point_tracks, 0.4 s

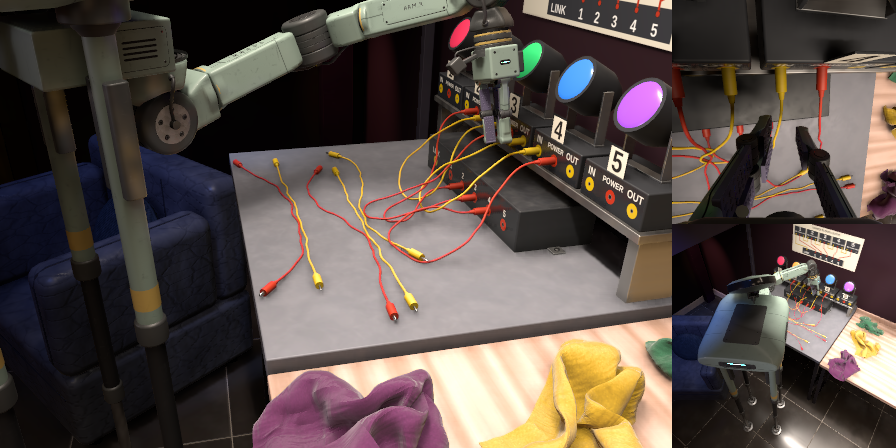R 294 -164 1095, 14 97 22, 16 20 -97, 26. Base. Camera 516, 0 -90 -44
0: (493.8, 62.7, 1.069)
1: (494.2, 130.7, 1.118)
2: (505.2, 132.0, 1.073)
base: (0.000, 0.000, 0.000)

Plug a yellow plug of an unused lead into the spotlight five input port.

0: (447.5, 75.2, 1.017)
1: (448.1, 144.9, 1.072)
2: (446.3, 149.3, 1.029)
